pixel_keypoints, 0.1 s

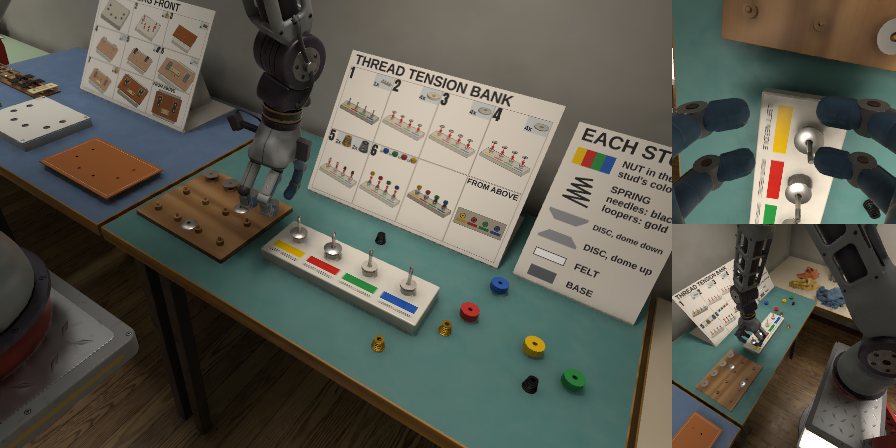R -111 -36 792, -19 78 59, 39 -49 78, 39, tips 18 -27 131, 18 27 131, -18 27 130, -18 -27 131. Base. Camera 575, 6 -78 -62

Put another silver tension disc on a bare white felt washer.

R416364514395469505411443513t500499499i500500500m500500500r500500500
